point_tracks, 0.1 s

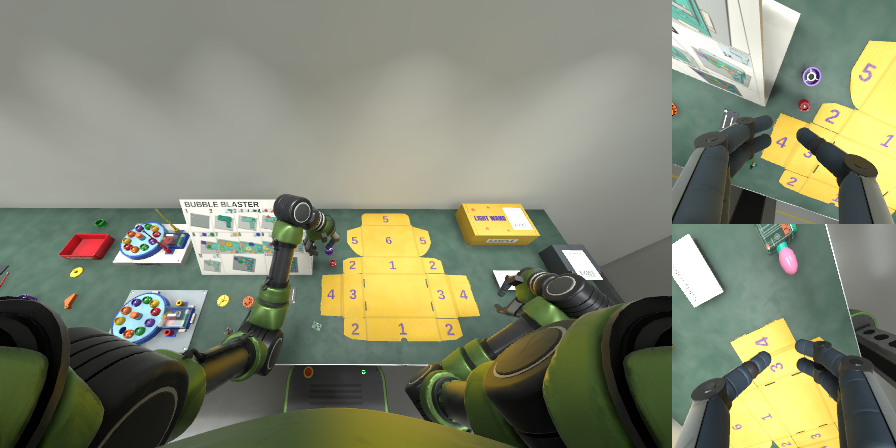R 481 220 645, 0 58 81, -34 76 -55, 26, tips 0 -23 146, 12 21 147, -12 21 147. L -49 81 752, -4 59 81, 95 -22 21, 26, tips 0 22 145, 12 -21 147, -12 -21 147. Base. Head 0 54. Camera 1565, 0 -58 -81
0: (531.7, 284.2, 0.547)
1: (501.5, 291.8, 0.657)
2: (502.6, 307.1, 0.632)
3: (0.000, -0.023, 0.146)
4: (0.012, 0.021, 0.147)
5: (-0.012, 0.021, 0.147)
10: (320.0, 226.5, 0.655)
11: (326.9, 245.5, 0.757)
12: (313.7, 248.8, 0.747)
13: (0.000, 0.022, 0.145)
14: (0.012, -0.021, 0.147)
15: (-0.012, -0.021, 0.147)
base: (0.000, 0.000, 0.000)
head: (0.000, 0.950)

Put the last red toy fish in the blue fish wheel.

0: (531.8, 284.3, 0.547)
1: (501.5, 291.8, 0.658)
2: (502.7, 307.1, 0.632)
4: (0.012, 0.020, 0.147)
10: (331.8, 229.4, 0.692)
11: (337.4, 247.5, 0.793)
12: (324.5, 249.5, 0.786)
15: (-0.012, -0.020, 0.147)
